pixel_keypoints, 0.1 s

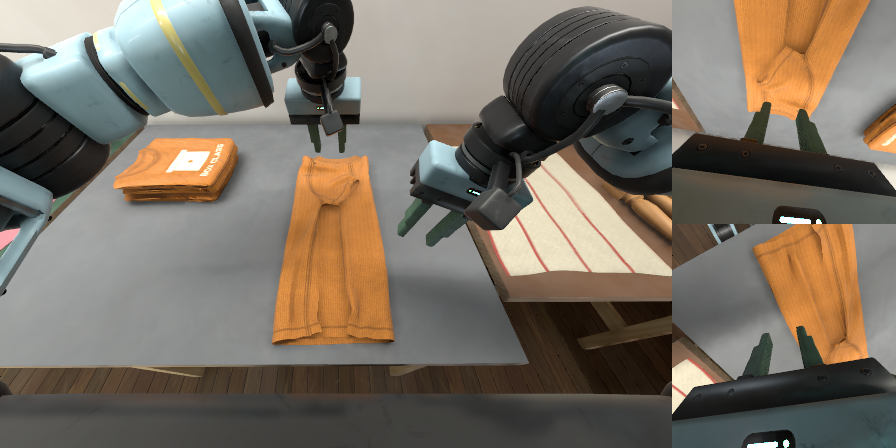R 121 11 327, -26 58 77, -94 -33 -7, 35. L -12 -155 439, 6 37 93, -100 -3 7, 36. Base. Head 0 52. Camera 395, 0 -62 -79

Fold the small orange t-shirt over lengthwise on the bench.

R649380548608488539572468548 L449287488454379489484373487 E500499
